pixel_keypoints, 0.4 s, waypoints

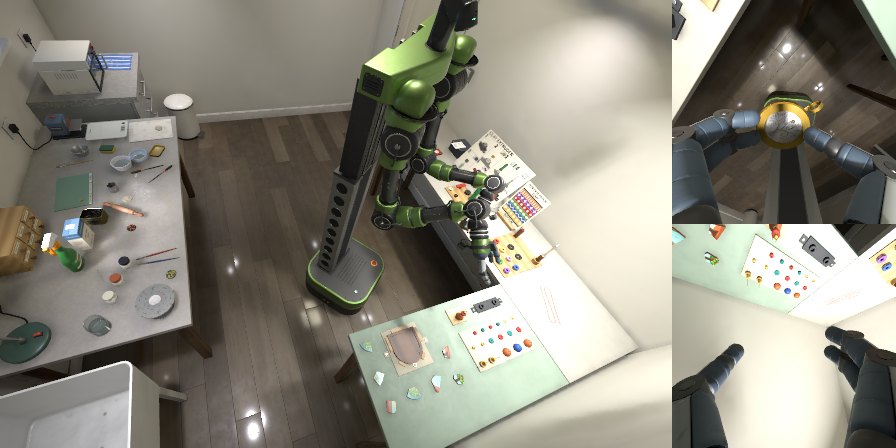R 561 166 1062, 50 76 41, 52 -64 56, 90, tips 0 -54 145, 12 53 147, -12 53 147. L 615 6 1399, -14 58 80, -53 64 -56, 41, tips 0 28 127, 12 -31 132, -12 -31 131. Base. Camera 1342, 14 -59 -80

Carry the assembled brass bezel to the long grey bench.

R642530499648585497656549502t500500500i500500500m500500500 L640477499625504502628495496t500483492i500517493m500517492 B520509477
